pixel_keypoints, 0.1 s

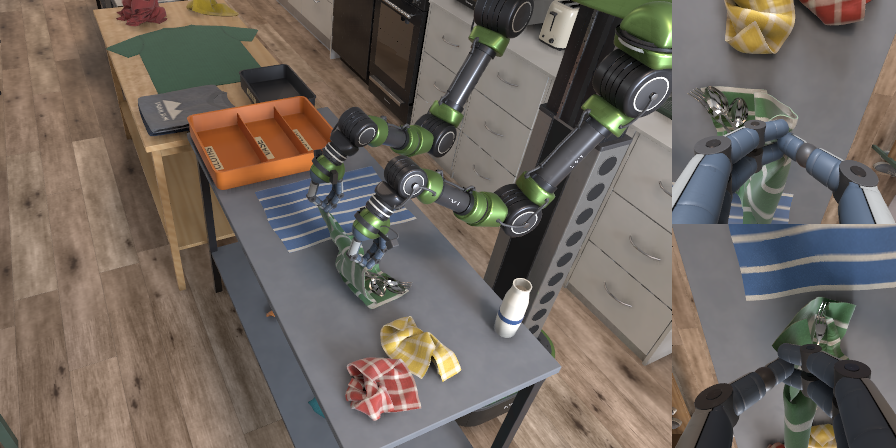R -32 -48 1426, -9 76 64, 90 -21 39, 0, tips 0 0 141, 12 3 144, -12 3 144. L 68 89 1278, -9 76 64, -86 26 -44, 0, tips 0 3 141, 12 -5 144, -12 -6 144. Base. Camera 1083, 5 -75 -65

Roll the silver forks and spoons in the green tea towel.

R486422502477479500484477501t500512494i500488494m500488494 L527505501516565500523562500t500482489i500517491m500519490 B500500500
